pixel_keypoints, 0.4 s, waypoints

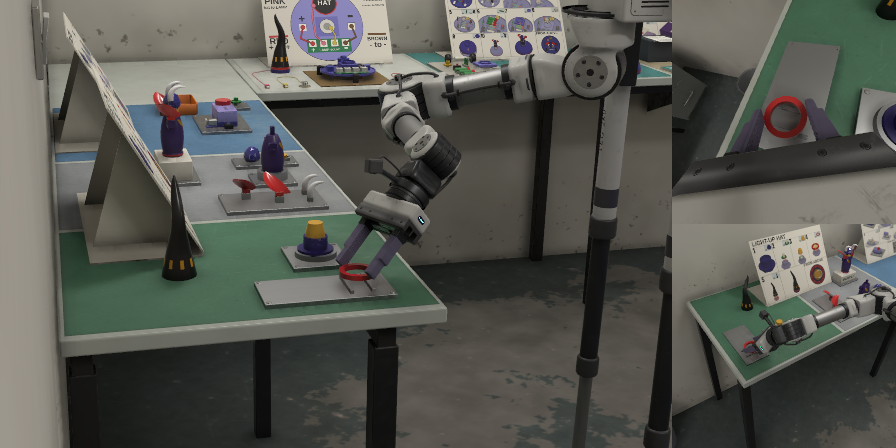R 35 63 1766, -57 78 -27, -66 -24 71, 58. Base. Camera 1455, 1 -95 -31

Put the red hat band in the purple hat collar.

R547421512516515519492498516
